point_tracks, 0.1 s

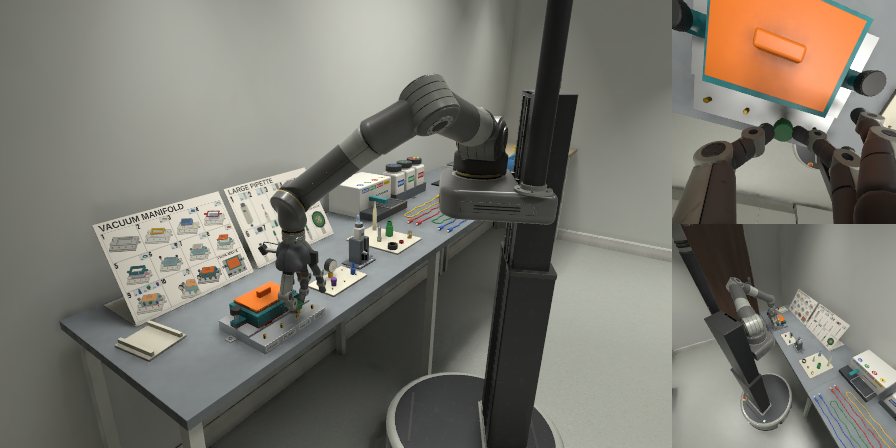R -104 205 1180, 2 94 35, 39 -33 86, 21, tips 0 -25 175, 30 95 176, 0 20 177, -30 94 176. Base. Camera 1467, -1 -94 -34
0: (293.9, 258.9, 1.138)
1: (292.5, 303.4, 1.163)
2: (299.7, 296.1, 1.198)
3: (0.000, -0.025, 0.175)
4: (0.030, 0.095, 0.176)
5: (0.000, 0.020, 0.177)
6: (-0.030, 0.094, 0.176)
base: (0.000, 0.000, 0.000)

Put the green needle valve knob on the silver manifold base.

0: (293.9, 259.7, 1.139)
1: (293.8, 302.9, 1.169)
2: (298.5, 298.1, 1.192)
3: (0.000, -0.007, 0.168)
5: (0.000, -0.006, 0.166)
